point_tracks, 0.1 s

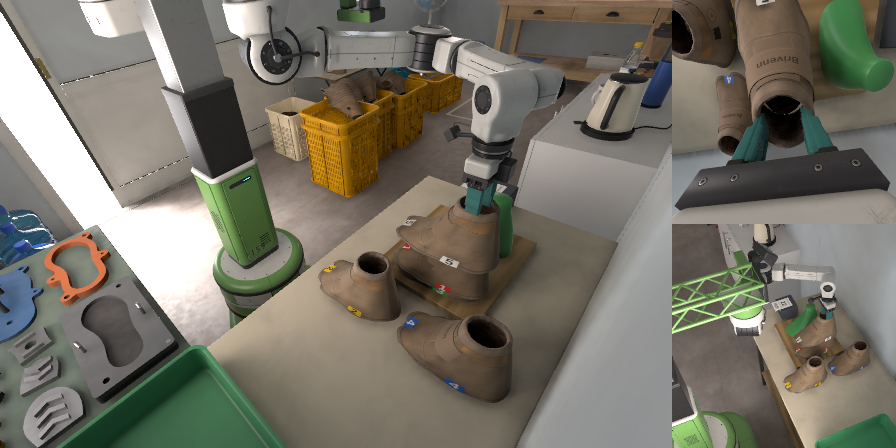R 293 -38 697, 10 77 63, 69 -51 52, 46. Base. Camera 701, -9 -77 -63
0: (489.0, 152.0, 0.622)
1: (470.1, 212.5, 0.680)
2: (485.2, 197.2, 0.714)
base: (0.000, 0.000, 0.000)

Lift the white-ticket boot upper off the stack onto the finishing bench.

0: (493.3, 130.1, 0.582)
1: (471.9, 197.2, 0.639)
2: (489.2, 180.3, 0.676)
